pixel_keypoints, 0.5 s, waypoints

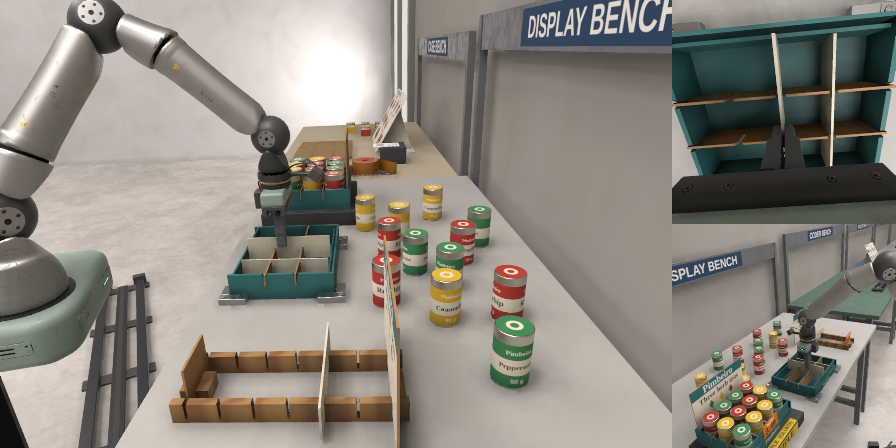R -116 34 965, 6 93 36, -4 36 -93, 2. Base. Camera 449, -5 -93 -36

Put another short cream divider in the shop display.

R442452506447529503446533509 B500500500
